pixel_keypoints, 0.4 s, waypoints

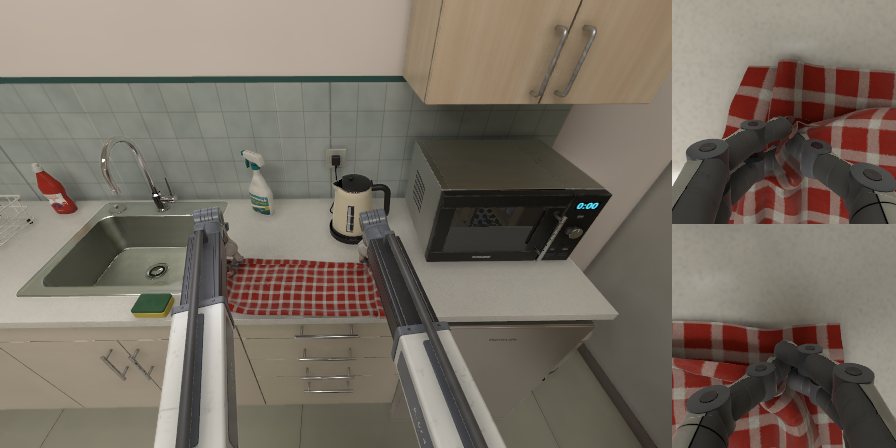R 124 129 977, 11 55 83, 99 -9 -7, 0, tips 0 -4 146, 12 1 147, -12 8 146. L -351 134 974, -7 59 80, 100 5 5, 0, tips 0 10 145, 12 -4 146, -12 -3 146. Camera 763, 0 -77 -63

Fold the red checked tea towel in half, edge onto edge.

R536540485532569483538568483t500512494i500491495m500492497 L386541473398570475391570475t500489495i500507496m500507497
